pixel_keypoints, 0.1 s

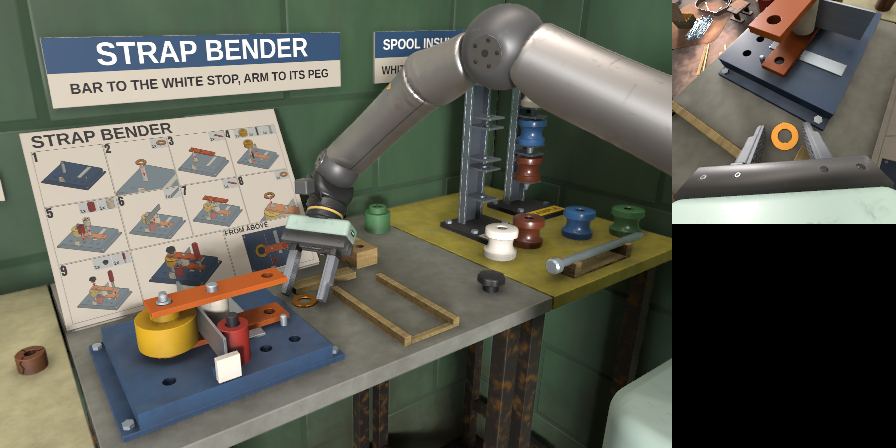R -50 107 861, -24 92 -32, -92 -11 36, 52. Camera 404, -2 -94 -33

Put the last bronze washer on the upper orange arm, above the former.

R486501502488608502448598502
